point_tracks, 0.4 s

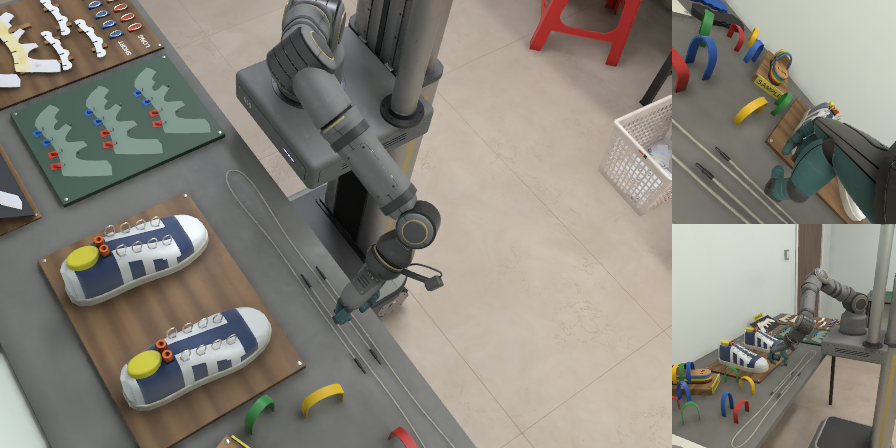R 30 157 1337, -10 54 83, -83 42 -38, 10, tips 14 22 90, 15 52 90, 5 36 62. Base. Camera 2103, 9 -55 -83
0: (361.5, 280.8, 1.237)
1: (359.4, 310.5, 1.342)
2: (345.2, 318.6, 1.331)
3: (0.014, 0.022, 0.090)
4: (0.015, 0.052, 0.090)
5: (0.005, 0.036, 0.062)
base: (0.000, 0.000, 0.000)

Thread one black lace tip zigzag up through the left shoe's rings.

0: (400.7, 325.0, 1.272)
1: (395.1, 351.7, 1.376)
2: (384.5, 358.3, 1.367)
3: (0.015, 0.030, 0.088)
4: (0.016, 0.046, 0.089)
5: (0.005, 0.036, 0.061)
